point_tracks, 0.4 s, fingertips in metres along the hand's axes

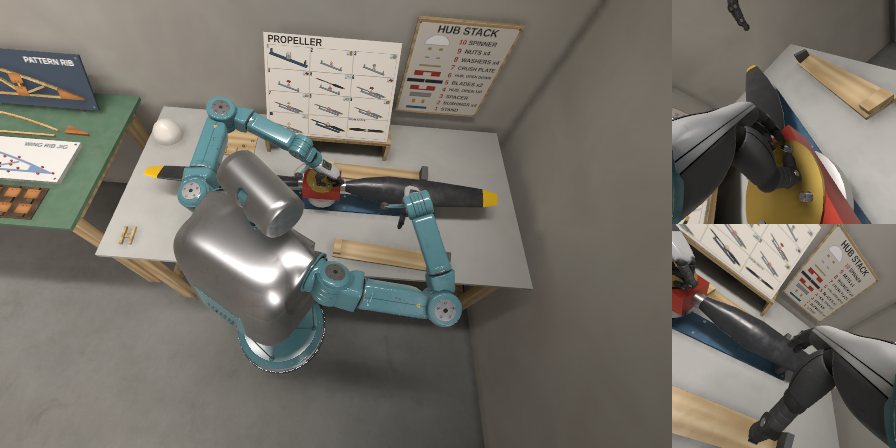R 230 -50 1067, -4 47 88, 31 -83 46, 96, tips 15 -22 118, 21 115 118, 4 117 120. L -27 -149 1247, -5 48 88, -100 -7 -1, 12, tips 17 -27 107, 17 -66 108, 7 -43 74. Base. Camera 1199, 4 -47 -88
0: (412.2, 188.0, 0.961)
1: (399.3, 222.4, 1.040)
2: (406.6, 194.6, 1.094)
3 thumb: (0.015, -0.022, 0.118)
4 index: (0.021, 0.115, 0.118)
5 middle: (0.004, 0.117, 0.120)
10: (329.2, 166.1, 1.142)
11: (324.1, 185.0, 1.247)
12: (332.3, 185.7, 1.247)
13 thumb: (0.017, -0.027, 0.107)
14 index: (0.017, -0.066, 0.108)
15 middle: (0.007, -0.043, 0.074)
base: (0.000, 0.000, 0.000)

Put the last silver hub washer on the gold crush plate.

0: (412.3, 188.0, 0.961)
1: (399.3, 222.5, 1.040)
2: (406.7, 194.6, 1.094)
3 thumb: (0.015, -0.023, 0.118)
10: (325.7, 154.8, 1.108)
11: (320.7, 175.3, 1.213)
12: (329.5, 175.7, 1.214)
13 thumb: (0.017, -0.026, 0.107)
14 index: (0.017, -0.067, 0.108)
